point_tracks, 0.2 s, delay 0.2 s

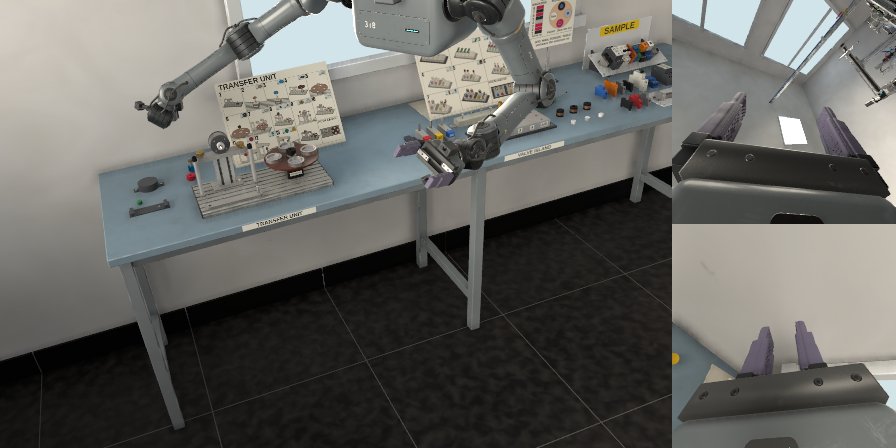R -561 -435 2222, -3 -43 90, -6 -90 -43, 31. L 173 -125 1395, -68 20 -70, 61 68 -40, 94. Base. Camera 1871, -9 -83 -55
0: (165.8, 106.9, 2.114)
1: (174.4, 104.8, 2.233)
2: (171.9, 90.2, 2.211)
10: (445.6, 158.2, 1.479)
11: (432.3, 182.5, 1.372)
12: (397.6, 148.7, 1.418)
base: (0.000, 0.000, 0.000)

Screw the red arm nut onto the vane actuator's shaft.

0: (165.7, 111.1, 2.103)
1: (175.2, 111.6, 2.224)
2: (173.7, 96.7, 2.206)
10: (445.7, 158.2, 1.479)
11: (432.4, 182.5, 1.372)
12: (397.7, 148.7, 1.418)
